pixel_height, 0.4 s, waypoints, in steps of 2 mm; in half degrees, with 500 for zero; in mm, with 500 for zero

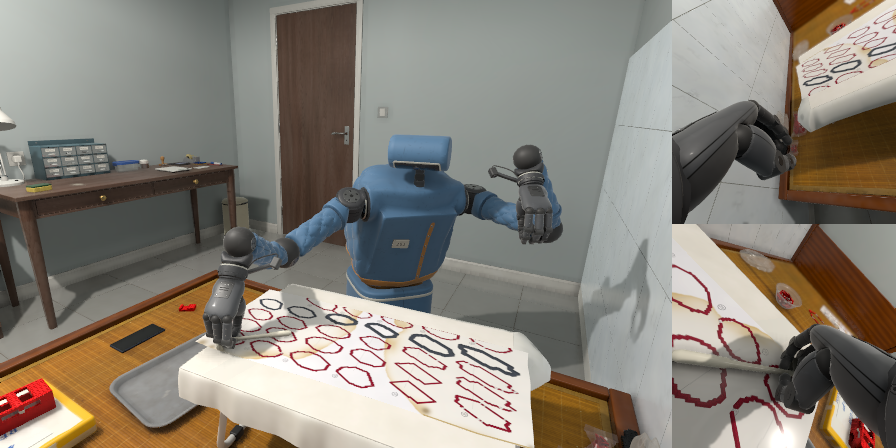R -220 473 693, 0 100 0, -20 0 -98, 0, tips 17 35 107, 24 53 108, 6 44 70, -13 40 61. L 499 298 920, 0 100 0, 9 0 100, 15, tips 17 -31 123, 25 -62 124, 6 -63 124, -14 -63 121. Camera 732, 0 28 96, 100 -1 0

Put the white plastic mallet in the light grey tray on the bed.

R230341131500500500501t502507498i499494497m500500496r500501497 L524236217500500500501t500500500i500500500m500499500r500499500
